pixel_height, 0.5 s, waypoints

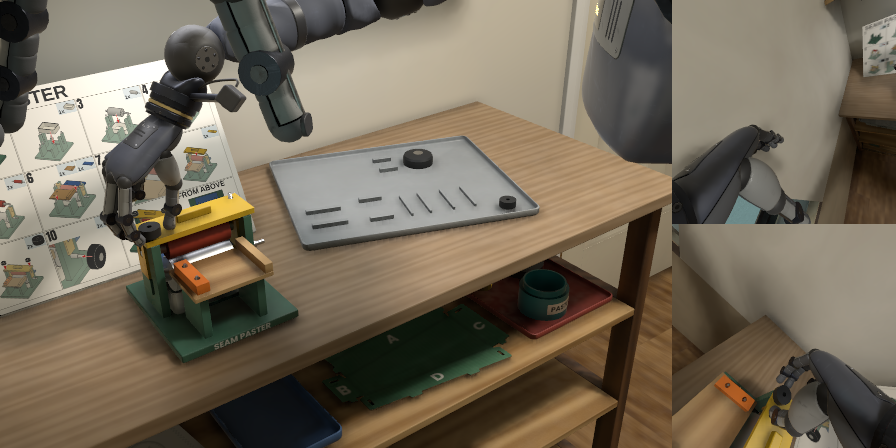R -252 470 859, 1 100 1, -75 1 -67, 32, tips 15 23 124, 24 70 125, 7 70 125, -10 41 64, -21 38 58. L -81 105 286, 0 100 0, 99 0 -12, 96, tips 15 12 123, 21 -106 124, 4 -106 125, -13 -107 122, -28 -104 102. Base. Camera 619, -2 48 88, 100 4 0

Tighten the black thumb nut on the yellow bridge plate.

R150225150499413500501t500499500i500500500m500501500r500499502l500501501 L135110514 B500500500
